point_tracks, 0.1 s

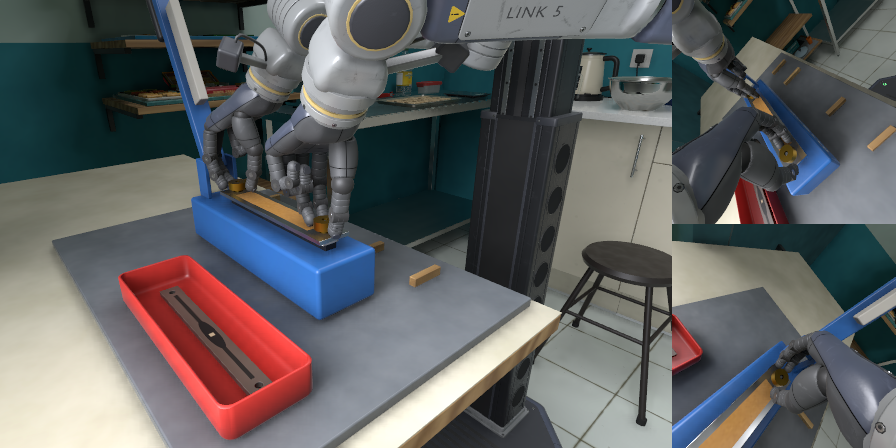R -140 -62 617, 2 93 38, -88 -16 45, 28, tips 14 25 125, 24 68 125, 6 69 125, -10 41 57, -22 42 51. L -12 -6 475, 2 93 36, 46 32 -83, 31, tips 15 -24 124, 24 -70 125, 7 -69 126, -10 -41 60, -22 -40 55. Base. Camera 286, -1 -93 -38
0: (227.0, 92.1, 0.572)
1: (250.2, 181.4, 0.606)
2: (224.0, 177.5, 0.628)
3: (0.014, 0.025, 0.125)
4: (0.024, 0.068, 0.125)
5: (0.006, 0.069, 0.125)
6: (-0.010, 0.041, 0.057)
7: (-0.022, 0.042, 0.051)
10: (321.1, 105.1, 0.432)
11: (334.8, 224.9, 0.454)
12: (314.3, 210.7, 0.496)
13: (0.015, -0.024, 0.124)
14: (0.024, -0.070, 0.125)
15: (0.007, -0.069, 0.126)
16: (-0.010, -0.041, 0.060)
17: (-0.022, -0.040, 0.055)
base: (0.000, 0.000, 0.000)

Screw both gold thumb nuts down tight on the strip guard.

0: (226.9, 92.2, 0.572)
1: (253.6, 179.3, 0.617)
2: (219.8, 179.5, 0.620)
3: (0.015, 0.024, 0.125)
4: (0.024, 0.069, 0.125)
5: (0.006, 0.070, 0.125)
6: (-0.010, 0.041, 0.062)
7: (-0.022, 0.041, 0.055)
10: (322.0, 104.6, 0.432)
11: (342.7, 221.8, 0.461)
12: (306.7, 212.4, 0.490)
14: (0.023, -0.069, 0.126)
15: (0.007, -0.070, 0.125)
16: (-0.009, -0.039, 0.064)
17: (-0.022, -0.040, 0.058)
